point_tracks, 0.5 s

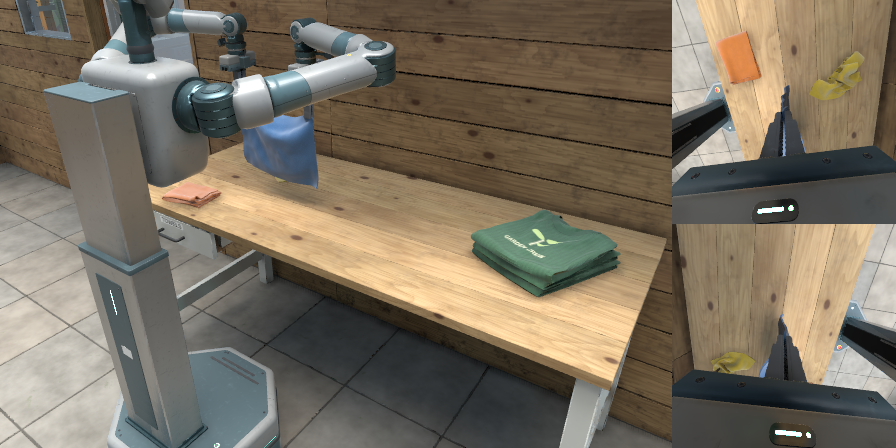R -88 -358 1731, 3 88 48, -59 40 -70, 3. L -333 -437 1892, 3 88 47, 59 -40 70, 5. Base. Camera 1648, -3 -88 -47
0: (306.1, 76.1, 1.674)
1: (310.2, 112.4, 1.739)
2: (305.9, 114.2, 1.723)
10: (237.6, 66.1, 1.836)
11: (244.1, 99.6, 1.901)
12: (239.0, 101.3, 1.883)
base: (0.000, 0.000, 0.000)

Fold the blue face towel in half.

0: (305.8, 76.0, 1.676)
1: (309.8, 112.4, 1.740)
2: (305.7, 114.1, 1.725)
10: (237.4, 66.2, 1.838)
11: (244.0, 99.6, 1.904)
12: (238.6, 101.4, 1.885)
